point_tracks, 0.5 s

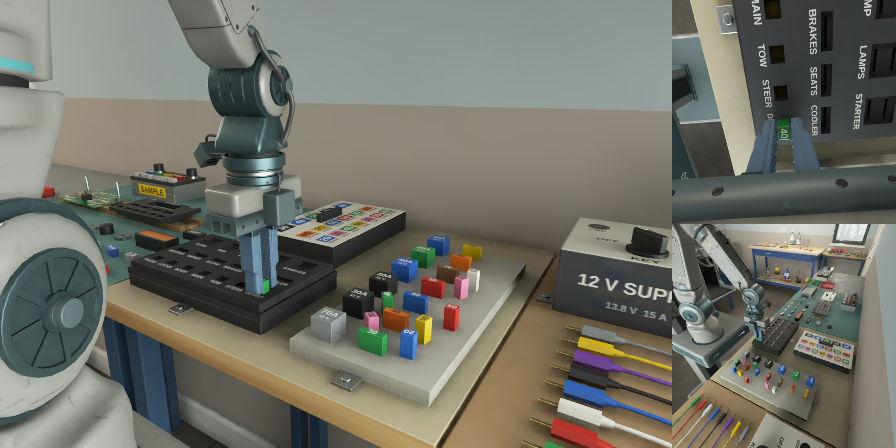R -90 67 552, 0 96 29, 56 -25 79, 13. Base. Camera 275, 0 -96 -29
0: (254.5, 180.5, 0.517)
1: (250.3, 283.3, 0.539)
2: (269.4, 273.8, 0.566)
base: (0.000, 0.000, 0.000)

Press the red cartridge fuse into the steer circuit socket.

0: (257.8, 160.2, 0.510)
1: (251.0, 266.2, 0.529)
2: (274.4, 255.6, 0.562)
base: (0.000, 0.000, 0.001)
